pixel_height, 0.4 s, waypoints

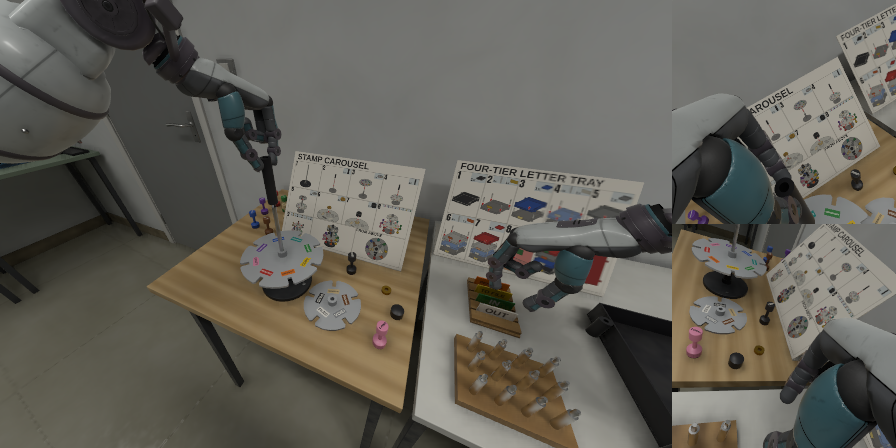R 321 329 263, -12 99 -9, -61 0 80, 20, tips 21 30 153, 22 86 155, 9 55 92. L -141 146 433, 19 98 -10, -55 2 -84, 5, tips 22 -40 153, 24 -76 155, 9 -56 79. Base. Head 22 35. Camera 497, 0 57 82, 100 0 0

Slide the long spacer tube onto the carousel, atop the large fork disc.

R514290168500501500501t500500500i500500500m500500500 L264163341500500501495t501483495i503518494m500500500
